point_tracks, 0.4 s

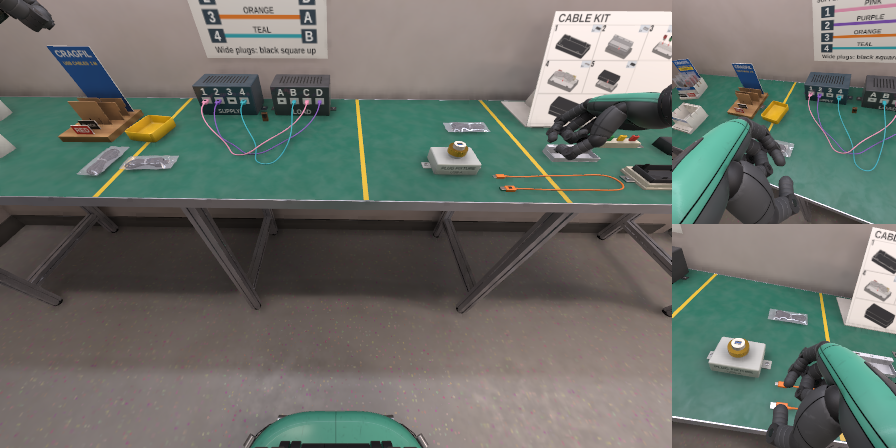R 406 -142 451, -44 51 74, 22 -73 64, 11, tips 17 28 106, 18 65 108, 7 44 74, -10 40 66, -21 39 60. L -329 -226 280, 33 39 86, 63 59 -51, 4, tips 17 -33 107, 18 -61 107, 6 -43 74, -10 -40 66, -22 -39 59. Base. Head 0 35. Camera 388, 0 -65 -76
0: (636.9, 88.9, 0.363)
1: (552.7, 152.1, 0.441)
2: (546.9, 143.4, 0.461)
3: (0.017, 0.028, 0.106)
4: (0.018, 0.065, 0.108)
5: (0.007, 0.044, 0.074)
6: (-0.010, 0.040, 0.066)
7: (-0.021, 0.039, 0.060)
10: (-164.3, -145.9, 0.177)
11: (54.0, 31.6, 0.274)
12: (53.5, 27.9, 0.286)
13: (0.017, -0.033, 0.107)
14: (0.018, -0.061, 0.107)
15: (0.006, -0.043, 0.074)
16: (-0.010, -0.040, 0.066)
17: (-0.022, -0.039, 0.059)
base: (0.000, 0.000, 0.000)
head: (-0.001, 0.618)

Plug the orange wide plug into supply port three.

0: (602.5, 128.1, 0.445)
1: (539.5, 178.2, 0.516)
2: (532.3, 169.5, 0.537)
10: (-163.9, -145.6, 0.177)
11: (54.1, 31.8, 0.274)
12: (53.6, 28.1, 0.286)
13: (0.017, -0.032, 0.107)
17: (-0.021, -0.040, 0.059)
